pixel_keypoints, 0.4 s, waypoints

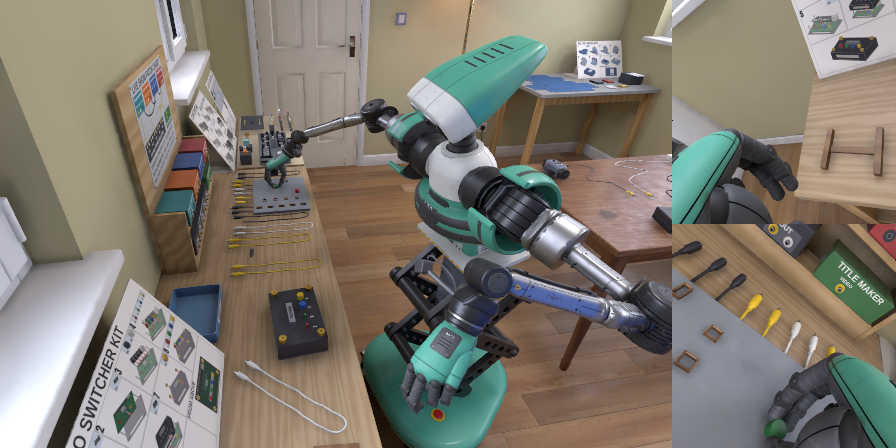R -246 -163 1694, -1 84 54, -99 8 -15, 9, tips 15 34 124, 24 60 125, 6 58 125, -10 40 63, -21 39 57. L 144 279 679, -2 85 53, 71 -36 60, 25, tips 15 -27 125, 24 -67 126, 6 -67 126, -10 -41 66, -21 -39 60. Base. Camera 805, 1 -84 -54

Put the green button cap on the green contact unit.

R438394494442434494438434495t502514496i499494498m500493497r500500496l500500496 L596674500594736502576762498t500500500m500500500r500500500l500500500 B500500500
